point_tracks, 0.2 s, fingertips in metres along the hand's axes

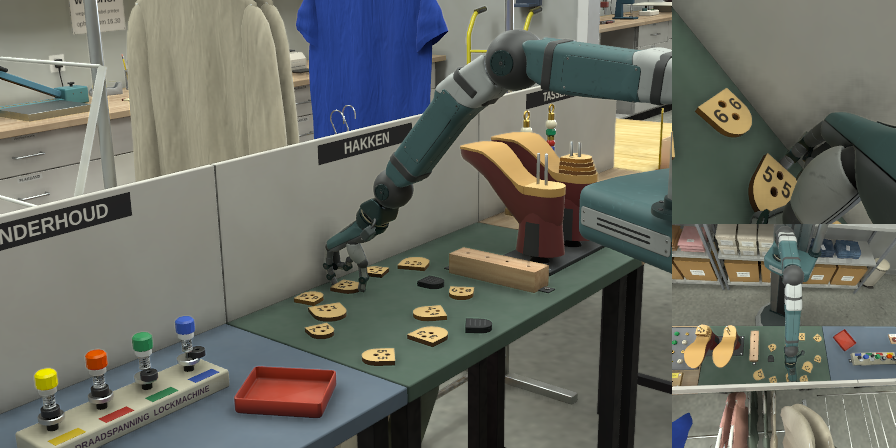R 22 117 1849, 8 94 33, -82 -13 56, 34, tips 15 12 125, 15 79 126, 7 44 73. Base. Camera 1440, -4 -96 -28
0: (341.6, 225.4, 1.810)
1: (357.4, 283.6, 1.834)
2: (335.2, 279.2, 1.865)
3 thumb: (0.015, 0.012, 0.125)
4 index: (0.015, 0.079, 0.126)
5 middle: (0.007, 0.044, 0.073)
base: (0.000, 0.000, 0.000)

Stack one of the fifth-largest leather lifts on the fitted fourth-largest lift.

0: (339.2, 228.3, 1.797)
1: (354.6, 282.8, 1.840)
2: (337.2, 280.5, 1.857)
3 thumb: (0.015, 0.017, 0.124)
4 index: (0.015, 0.074, 0.125)
5 middle: (0.007, 0.044, 0.070)
